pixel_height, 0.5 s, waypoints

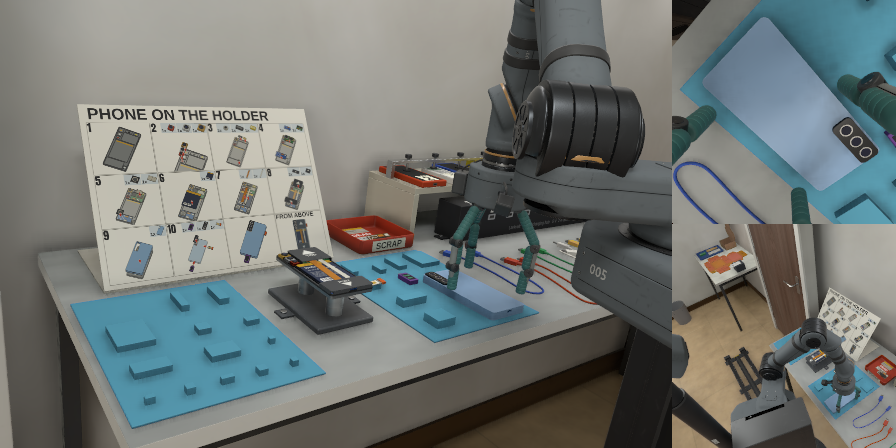R 282 364 914, -1 100 0, -83 0 -56, 120. Base. Camera 390, 3 30 95, 100 -10 0

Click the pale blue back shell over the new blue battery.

R477288010501499499500 B500500500
